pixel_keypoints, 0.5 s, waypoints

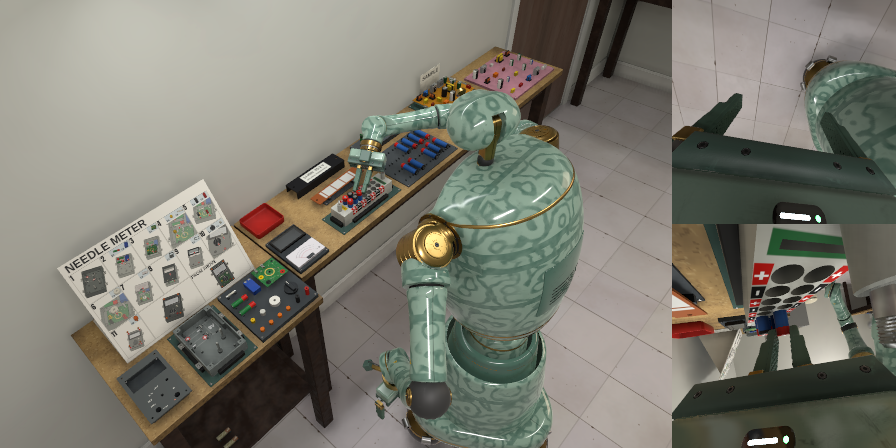R 74 -108 1637, -25 95 -20, 94 19 -28, 17. L 172 519 1557, 7 70 71, 70 -54 46, 110. Base. Camera 1983, -7 -70 -71

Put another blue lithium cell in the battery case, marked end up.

R532393500515444501530449499 L557731500571738500543784500 B501500500
